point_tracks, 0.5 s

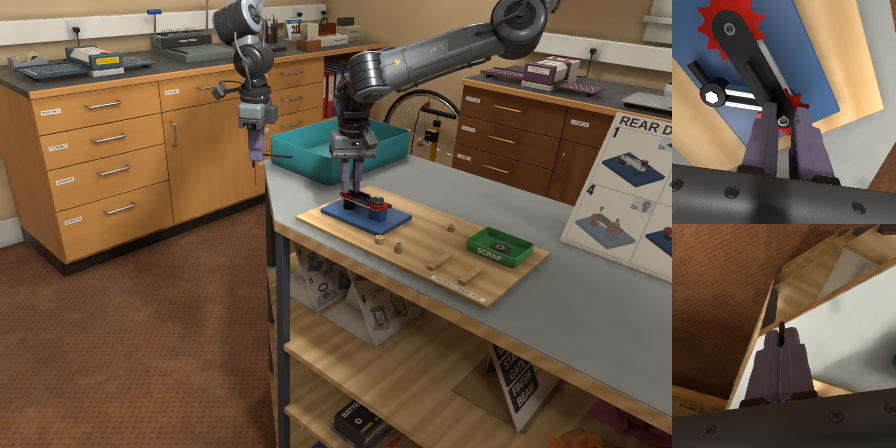R -179 -157 1204, -4 89 45, 16 -44 88, 4. L 32 -86 1199, -4 89 46, -98 4 -18, 16. Base. Camera 1409, 4 -89 -46
0: (254.3, 100.8, 1.150)
1: (254.4, 155.3, 1.194)
2: (257.5, 151.8, 1.215)
10: (352.5, 133.3, 1.143)
11: (341.6, 185.0, 1.195)
12: (357.0, 184.5, 1.202)
base: (0.000, 0.000, 0.000)

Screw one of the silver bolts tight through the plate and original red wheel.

0: (254.3, 100.7, 1.150)
1: (254.7, 154.9, 1.195)
2: (257.2, 152.0, 1.213)
10: (351.9, 133.1, 1.144)
11: (347.6, 187.5, 1.184)
12: (350.6, 181.5, 1.215)
